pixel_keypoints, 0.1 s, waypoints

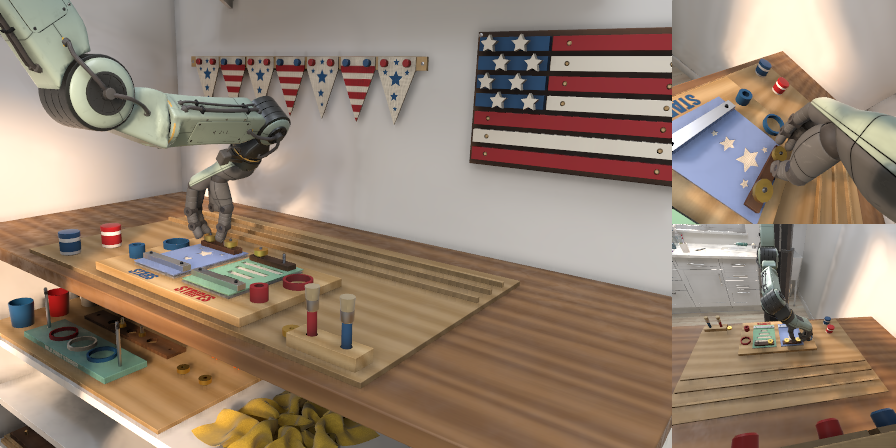R -249 14 1208, -5 96 27, -82 -19 53, 29, tips 19 32 149, 31 80 150, 8 80 150, -13 48 80. Base. Camera 380, 2 -97 -24

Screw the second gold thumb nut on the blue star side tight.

R375421502383511507367508492t500506500i500494500m500495500r500500499 B499500500
